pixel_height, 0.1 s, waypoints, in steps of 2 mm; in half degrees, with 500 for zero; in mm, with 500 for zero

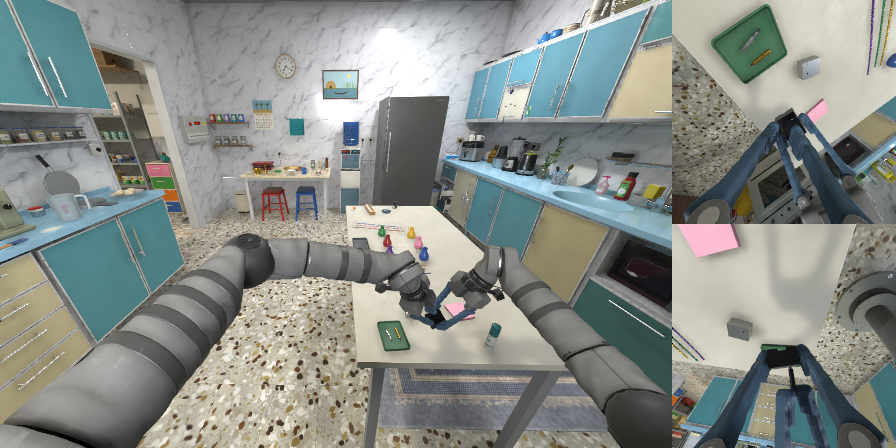R 316 551 513, -42 90 12, 16 20 -97, 39. L 274 520 492, 49 83 26, 46 -50 73, 18. Camera 1461, 0 41 91, 100 0 0

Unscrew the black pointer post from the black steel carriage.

R437316455500499500490 L427314471547580526500
